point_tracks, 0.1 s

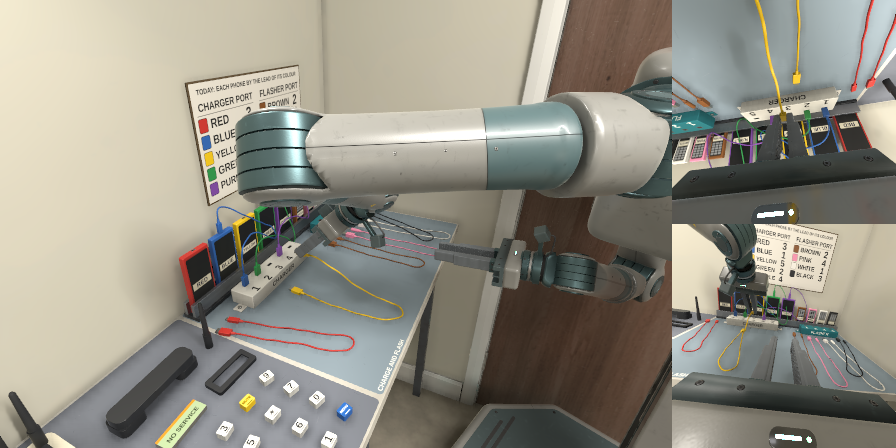R 244 62 862, -86 -13 49, 50 -41 76, 26. L -78 61 896, -60 48 63, -48 41 -77, 11. Base. Camera 569, -1 -89 -46
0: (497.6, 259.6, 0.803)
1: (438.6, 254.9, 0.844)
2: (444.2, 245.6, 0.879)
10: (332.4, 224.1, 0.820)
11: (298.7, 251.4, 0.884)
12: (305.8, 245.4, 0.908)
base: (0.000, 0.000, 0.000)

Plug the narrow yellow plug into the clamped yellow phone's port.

0: (497.7, 259.5, 0.802)
1: (438.7, 254.7, 0.844)
2: (444.3, 245.4, 0.878)
10: (331.6, 193.0, 0.789)
11: (297.7, 223.2, 0.856)
12: (302.3, 219.6, 0.871)
